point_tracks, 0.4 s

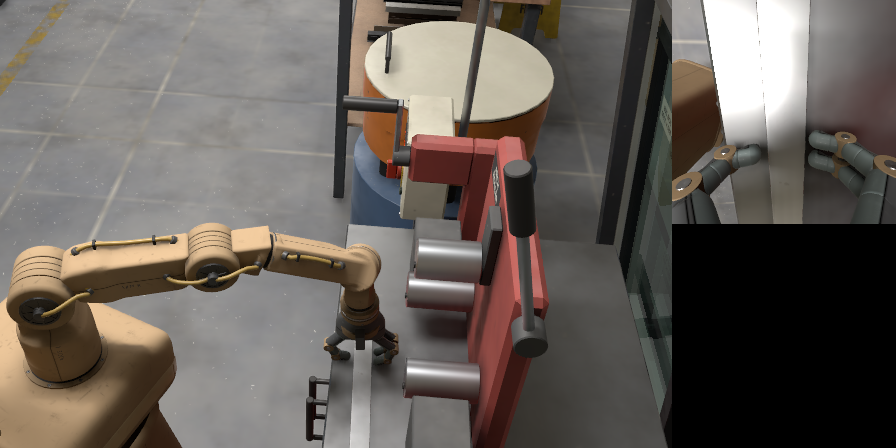R 43 225 1290, 4 71 70, 100 -1 -5, 37, tips 0 -25 106, 10 26 109, -10 26 109. Camera 1891, 3 -74 -67
0: (359.1, 312.7, 1.206)
1: (343.6, 358.3, 1.292)
2: (377.8, 358.3, 1.289)
3: (0.000, -0.025, 0.106)
4: (0.010, 0.026, 0.109)
5: (-0.010, 0.026, 0.109)

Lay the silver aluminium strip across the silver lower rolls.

0: (358.3, 313.0, 1.208)
1: (345.6, 358.6, 1.293)
2: (374.3, 358.5, 1.291)
3: (0.000, -0.021, 0.109)
4: (0.010, 0.021, 0.109)
5: (-0.010, 0.021, 0.110)
